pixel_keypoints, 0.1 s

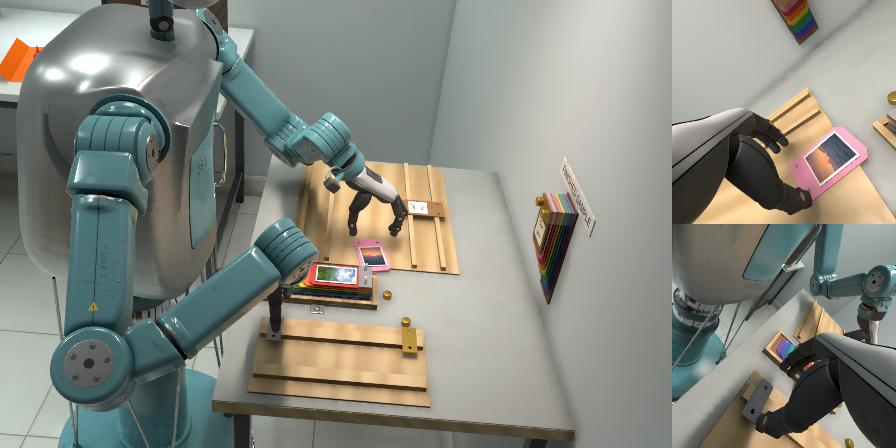R -94 135 1131, -8 82 57, 3 -57 82, 65, tips 15 7 125, 21 86 125, 4 87 126. L 75 10 1367, -7 83 56, -98 3 -17, 65, tips 15 -7 125, 21 -87 125, 4 -87 125. Base. Camera 808, 7 -82 -56

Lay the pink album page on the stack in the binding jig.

R440544501435656503440607499t500500500i500500500m500501500 L543428500515507500559505500t500499500i500500500m500500500
